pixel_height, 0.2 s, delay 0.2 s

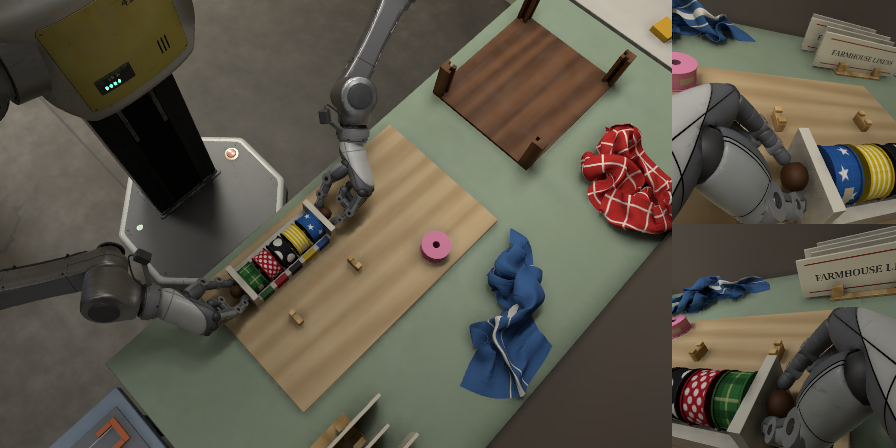R -188 1035 245, 56 65 51, 69 -3 -72, 16, tips 15 27 134, 16 73 135, 7 46 75, -11 46 65. L -10 1037 415, -59 64 -50, -69 -8 72, 16, tips 15 -28 134, 17 -74 136, 7 -46 77, -11 -45 67. Base. Camera 1093, 0 94 35, 100 0 0

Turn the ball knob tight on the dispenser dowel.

R234290058473500473499t500501500i500499500m500500502r501498504 L328210055527500525501t500500500i500501500m500500502r500501504 B500500500
